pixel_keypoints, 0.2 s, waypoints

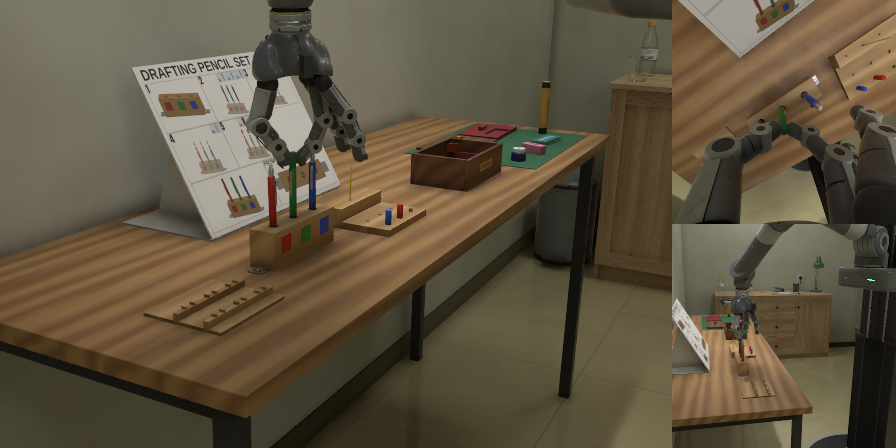R -63 -107 1250, 0 94 35, 91 -15 39, 4, tips 0 -15 175, 30 95 176, 0 12 178, -30 95 176. Base. Camera 417, 1 -96 -29

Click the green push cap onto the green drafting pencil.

R455263499451386499463383498t500513495i500501499m500479490r500501500 B500500500
